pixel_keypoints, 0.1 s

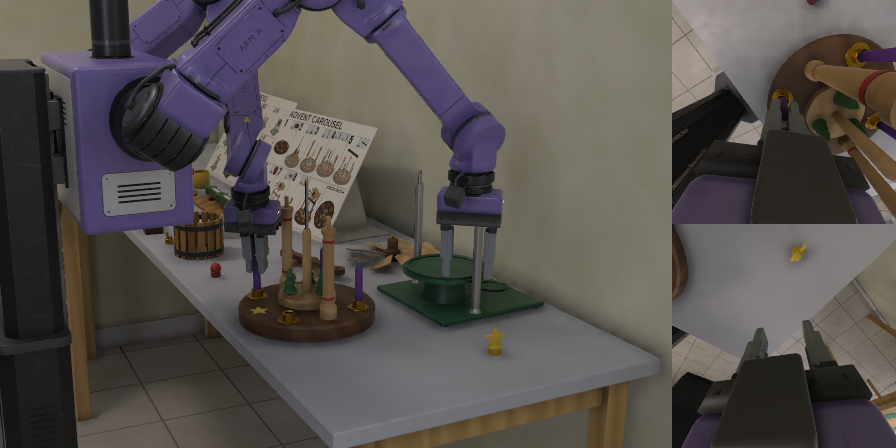R 202 68 1380, 0 97 26, 97 6 -22, 52. L -146 74 1654, 4 91 42, 97 6 -22, 12. Base. Camera 591, 0 -97 -26

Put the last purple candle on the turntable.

R633451500 L415470500435560498406557501 B500500500
